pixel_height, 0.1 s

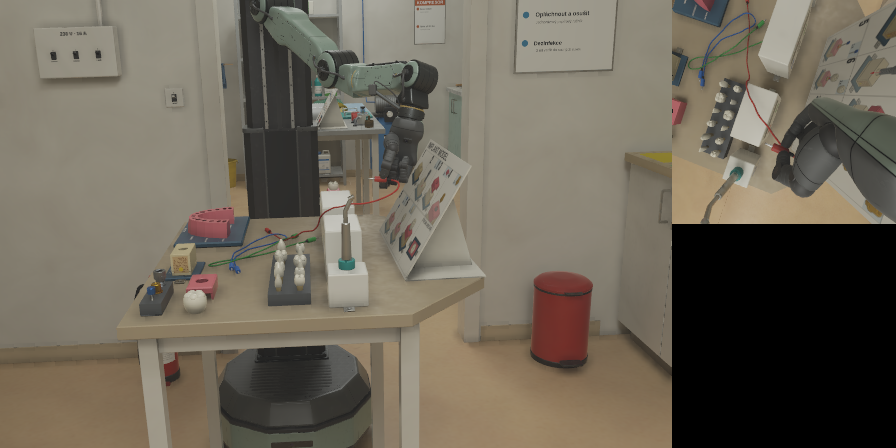R 101 327 1548, -32 61 -72, 1 77 64, 0, tips 23 41 128, 25 66 131, 8 54 75, -13 52 67. Base. Camera 550, -1 26 96, 100 3 0

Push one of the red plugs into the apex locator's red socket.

R383191202t501507497i501494496m500500501r500499500
